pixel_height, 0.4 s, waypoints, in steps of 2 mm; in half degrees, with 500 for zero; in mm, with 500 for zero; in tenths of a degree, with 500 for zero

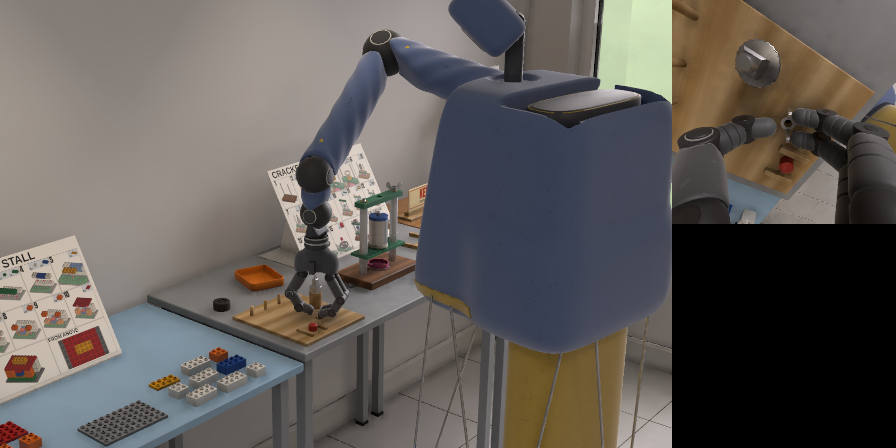R -45 1053 2435, 1 100 -1, 97 -1 -24, 17, tips 0 -21 159, 15 19 160, -15 19 160. Base. Camera 1815, 0 32 95, 100 0 0

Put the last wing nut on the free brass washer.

R317315377500500500499t500500500i500500499m500500500 B500500500
